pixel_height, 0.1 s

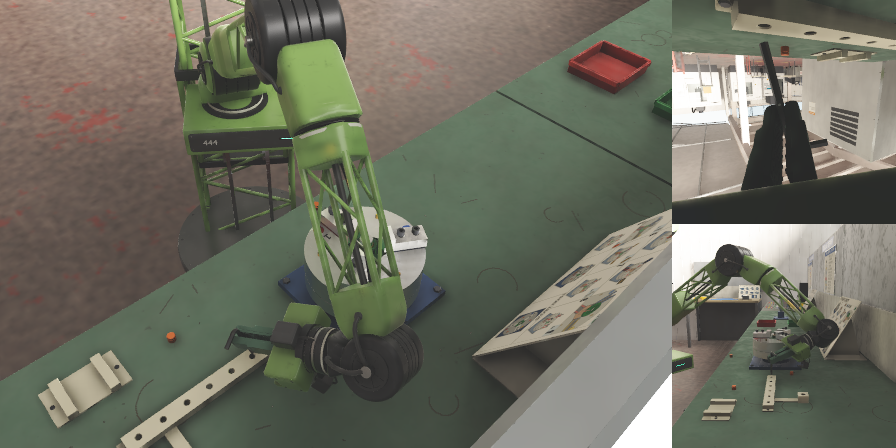R -134 758 498, -88 32 35, -29 22 -93, 6. Base. Camera 838, 2 72 70, 100 -2 0

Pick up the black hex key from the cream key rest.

R233338074500500500494 B500500500
